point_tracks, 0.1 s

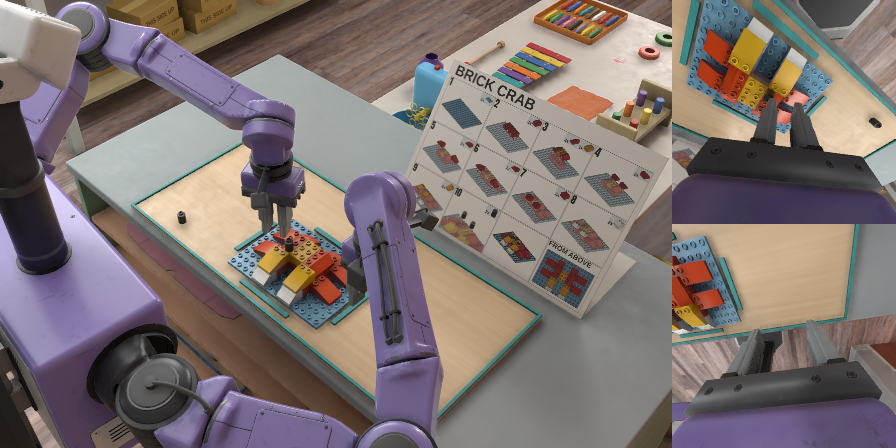R 57 124 1130, 0 73 69, 73 47 -50, 60. L -103 2 1319, 0 73 69, -94 -23 25, 22. Base. Camera 1004, 0 -73 -68
0: (376.8, 249.7, 1.048)
1: (353.7, 292.7, 1.150)
2: (394.5, 321.3, 1.110)
10: (271.3, 170.4, 1.236)
11: (264.2, 221.5, 1.324)
12: (286.8, 227.2, 1.313)
base: (0.000, 0.000, 0.000)

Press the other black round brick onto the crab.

0: (376.2, 249.3, 1.048)
1: (353.2, 292.4, 1.151)
2: (394.1, 320.9, 1.111)
10: (235.2, 156.8, 1.261)
11: (228.4, 207.4, 1.349)
12: (254.4, 213.9, 1.337)
